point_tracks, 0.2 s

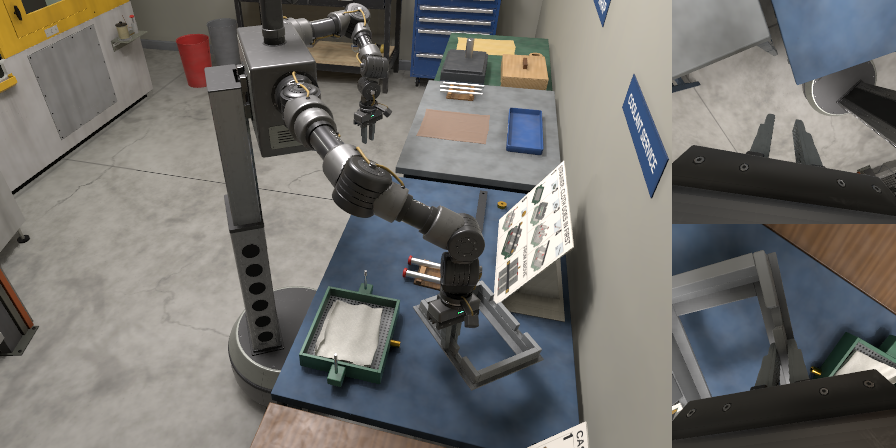R 266 274 1200, 1 86 52, -90 23 -36, 12. L 124 -332 1990, 2 78 62, -75 42 -51, 26. Base. Camera 1954, -3 -79 -62
0: (453.8, 299.9, 1.138)
1: (453.7, 337.6, 1.206)
2: (442.5, 341.8, 1.195)
10: (367.4, 109.1, 1.916)
11: (362.6, 139.6, 1.979)
12: (371.2, 135.5, 2.002)
base: (0.000, 0.000, 0.000)

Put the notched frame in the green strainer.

0: (443.9, 291.4, 1.136)
1: (442.1, 327.5, 1.209)
2: (437.1, 332.1, 1.197)
